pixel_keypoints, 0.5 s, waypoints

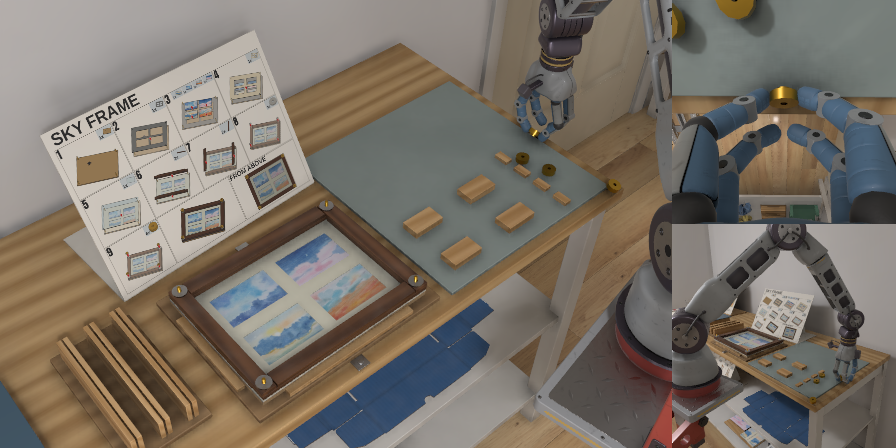R 403 -192 1713, 0 70 71, -66 -54 52, 21, tips 18 -18 147, 18 19 147, -18 10 145, -18 -11 145. Base. Camera 1919, 0 -70 -72

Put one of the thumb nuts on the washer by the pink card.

R709283502703362505693353500t500504498i500492498m500500500r500500500 B500500500
